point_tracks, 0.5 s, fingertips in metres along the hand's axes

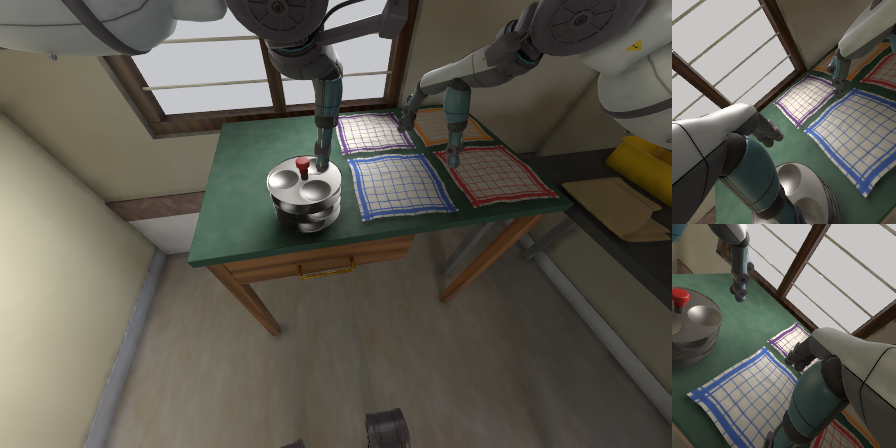R 187 -171 457, 0 62 78, -45 -70 56, 119, tips 21 -14 152, 30 130 153, 6 130 154. L -18 -159 414, 0 62 78, -6 78 -62, 119, tips 21 14 152, 30 -130 154, 6 -130 154. Base. Head -12 52. Camera 1230, 0 -62 -78
0: (449.7, 71.6, 0.363)
1: (451.5, 157.5, 0.419)
2: (405.2, 123.8, 0.496)
3 thumb: (0.021, -0.014, 0.152)
4 index: (0.030, 0.130, 0.153)
5 middle: (0.006, 0.130, 0.154)
10: (322.0, 59.4, 0.320)
11: (321.2, 159.7, 0.371)
12: (328.2, 118.2, 0.457)
13 thumb: (0.021, 0.014, 0.152)
14 index: (0.030, -0.130, 0.154)
15 middle: (0.006, -0.130, 0.154)
base: (0.000, 0.000, 0.000)
head: (-0.201, 0.901)

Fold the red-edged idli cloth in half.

0: (450.4, 71.6, 0.363)
1: (452.0, 157.6, 0.419)
2: (405.5, 123.8, 0.496)
4 index: (0.029, 0.130, 0.153)
10: (322.5, 59.3, 0.320)
11: (321.6, 159.6, 0.371)
12: (328.5, 118.2, 0.457)
13 thumb: (0.021, 0.013, 0.152)
14 index: (0.030, -0.129, 0.154)
15 middle: (0.006, -0.131, 0.154)
base: (-0.008, -0.069, 0.002)
